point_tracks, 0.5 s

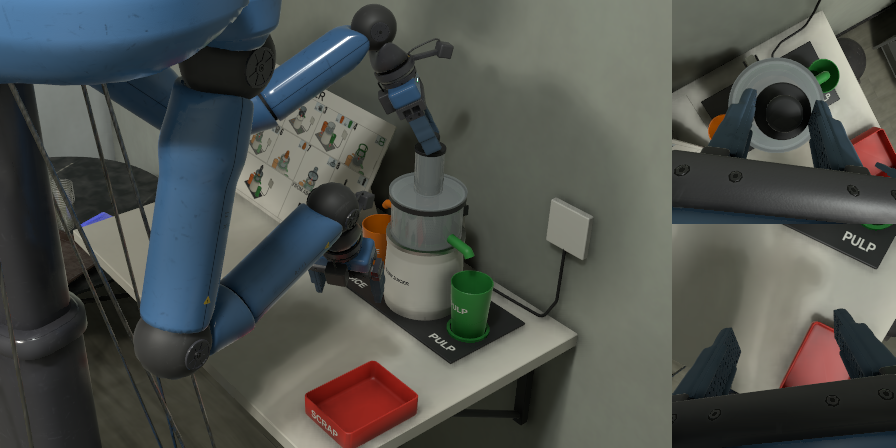R 22 103 1608, 12 56 82, 96 15 -25, 88. L 163 -149 1706, 46 77 45, -2 52 -85, 50. Base. Camera 1108, 0 -85 -52
0: (340.1, 246.0, 1.510)
1: (317.1, 280.5, 1.621)
2: (380.6, 291.6, 1.595)
10: (399.7, 79.2, 1.652)
11: (430.4, 146.1, 1.676)
12: (428.0, 128.0, 1.736)
base: (0.000, 0.000, 0.000)

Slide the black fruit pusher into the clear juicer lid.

0: (340.0, 246.0, 1.510)
1: (317.0, 280.5, 1.621)
2: (380.6, 291.5, 1.595)
10: (393.2, 59.7, 1.633)
11: (424.4, 127.7, 1.657)
12: (422.2, 110.0, 1.717)
